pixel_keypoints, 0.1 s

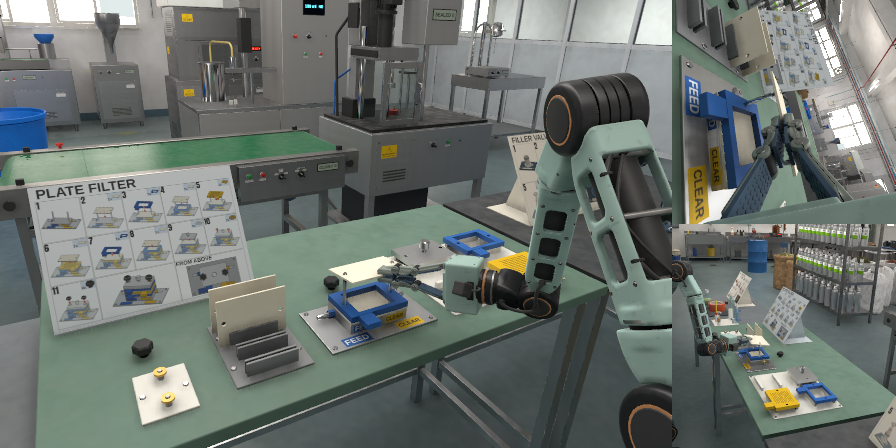R 106 102 947, -88 -7 46, -5 -97 -24, 3. Base. Camera 577, 2 -92 -39

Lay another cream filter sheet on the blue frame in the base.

R610589504551585502551573504 B500500500
